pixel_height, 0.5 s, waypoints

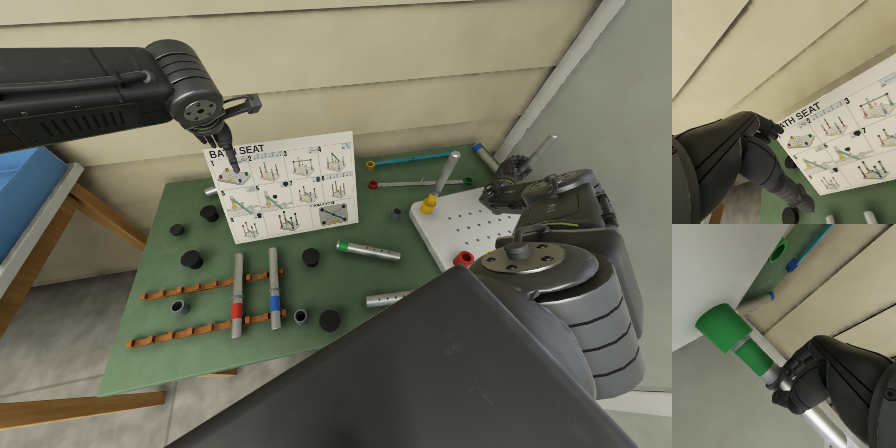R 622 506 570, 97 -8 25, -24 5 97, 18, tips 7 23 104, 13 54 105, 3 54 106, -11 54 102, -23 49 91. L -226 309 392, 0 100 0, 49 0 -87, 81, tips 13 10 103, 18 -89 104, 3 -90 105, -11 -90 102, -24 -88 86. Base. Camera 652, 0 82 57, 100 0 0

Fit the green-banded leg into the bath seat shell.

R520170136499500501486t510538480i504479491m502487494r500495498l500500500 L229153343500500500500 B500500500
